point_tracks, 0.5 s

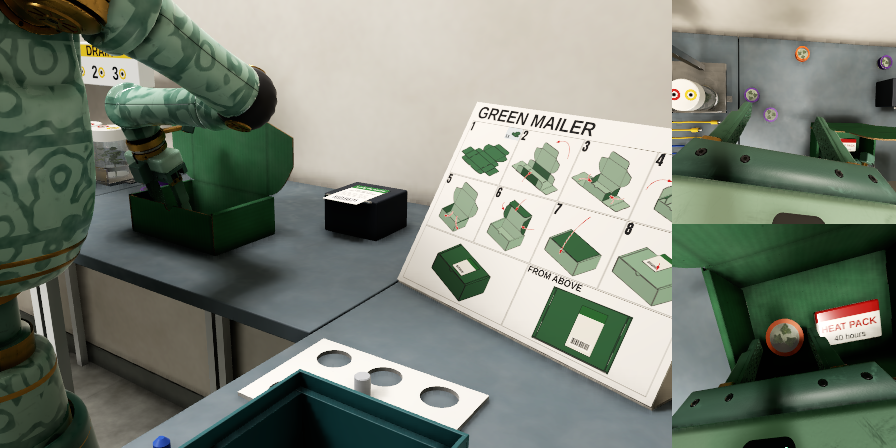R -311 -34 1256, 20 82 54, 79 19 -59, 64. L -394 -365 1402, 33 77 55, 67 22 -71, 86. Base. Camera 392, -1 -95 -30
0: (149.6, 150.2, 1.191)
1: (158.3, 201.4, 1.281)
2: (186.4, 209.1, 1.232)
10: (122.0, -2.2, 1.336)
11: (162.4, 52.6, 1.364)
12: (139.1, 50.9, 1.439)
base: (0.000, 0.000, 0.000)

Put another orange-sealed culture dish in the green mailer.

0: (162.0, 89.9, 1.119)
1: (166.7, 147.4, 1.216)
2: (205.9, 154.6, 1.155)
10: (121.9, -2.1, 1.336)
11: (162.3, 52.7, 1.364)
12: (139.0, 51.0, 1.439)
